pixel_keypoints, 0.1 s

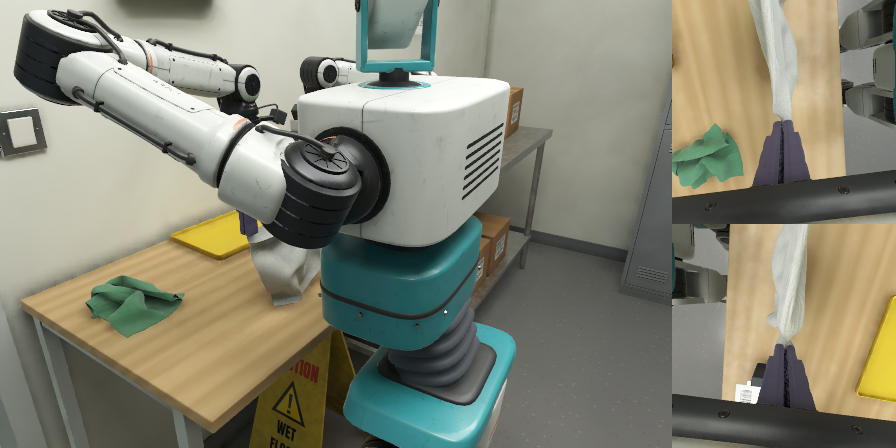R -32 -66 1064, 1 92 39, -82 -21 53, 2. L -162 7 890, 0 92 38, 82 21 -53, 2. Base. Camera 536, -1 -92 -38

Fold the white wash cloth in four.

R481381507485461508480459505 L405418509413512510407509506 B500500500
